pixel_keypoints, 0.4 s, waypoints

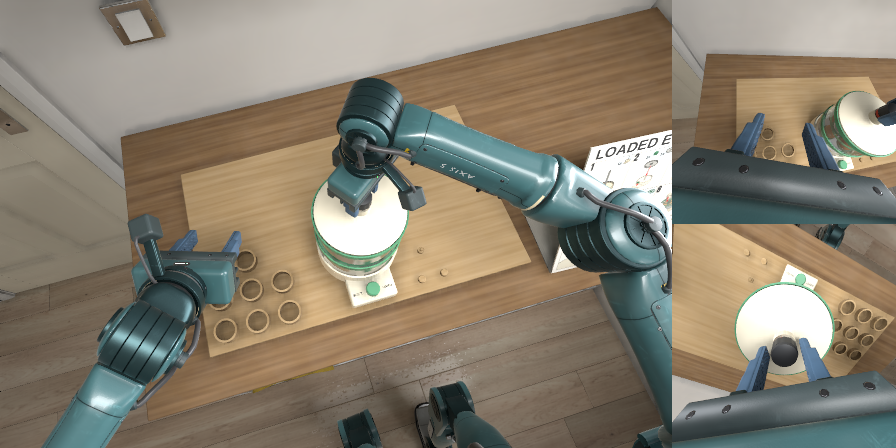R 41 -42 614, 2 36 93, -60 75 -28, 43. L -176 23 557, 3 -42 91, 100 2 -2, 54. Base. Camera 1682, -2 -36 -93

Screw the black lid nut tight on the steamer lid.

R529401502528452492520467510
